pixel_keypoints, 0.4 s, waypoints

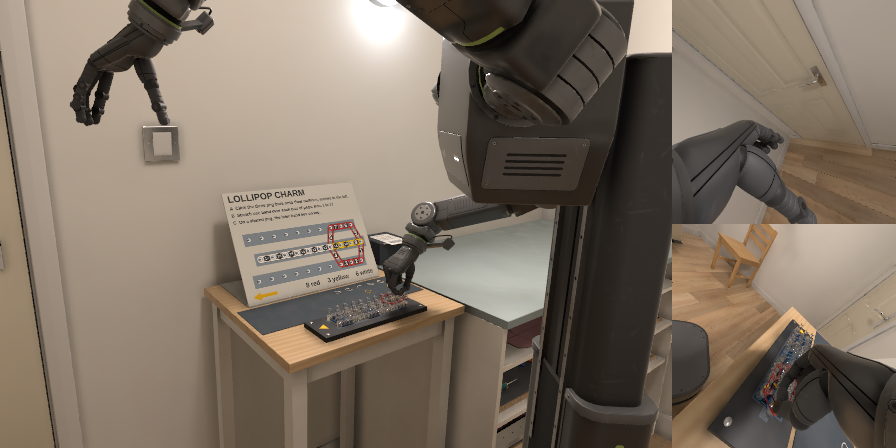R 156 173 1122, -1 97 23, -82 12 -56, 0, tips 14 35 92, 16 44 93, 6 38 53, -8 36 47, -18 35 43. L -281 -144 619, -1 97 23, 100 3 -7, 81, tips 13 10 103, 18 -89 104, 3 -89 105, -11 -90 102, -24 -88 86. Base. Camera 466, 1 -97 -23

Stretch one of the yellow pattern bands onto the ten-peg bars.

R564531508565599510557603506t502508495i502492495m500500500r500500500l501499500 L284198501328340500257339501 B500500500
